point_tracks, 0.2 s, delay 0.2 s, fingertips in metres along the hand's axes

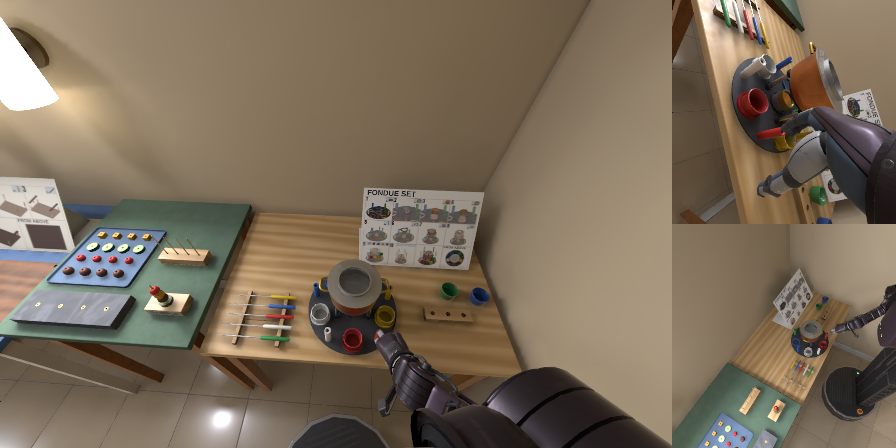R 141 340 640, 28 57 77, -46 -63 63, 72, tips 13 -3 105, 20 81 106, 6 82 105, -8 34 55, -18 33 50. Base. Head -17 47. Camera 822, 0 -68 -73
0: (383.6, 345.2, 0.547)
1: (400.6, 371.6, 0.611)
2: (379.3, 337.5, 0.669)
3 thumb: (0.013, -0.003, 0.105)
4 index: (0.020, 0.081, 0.106)
5 middle: (0.006, 0.082, 0.105)
6 ring: (-0.008, 0.034, 0.055)
7 little: (-0.018, 0.033, 0.050)
base: (0.000, 0.000, 0.000)
head: (-0.299, 0.821)

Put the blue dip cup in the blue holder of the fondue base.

0: (435.1, 342.8, 0.546)
1: (441.0, 376.8, 0.601)
2: (422.4, 338.7, 0.665)
3 thumb: (0.013, -0.004, 0.105)
4 index: (0.020, 0.082, 0.106)
6 ring: (-0.008, 0.034, 0.056)
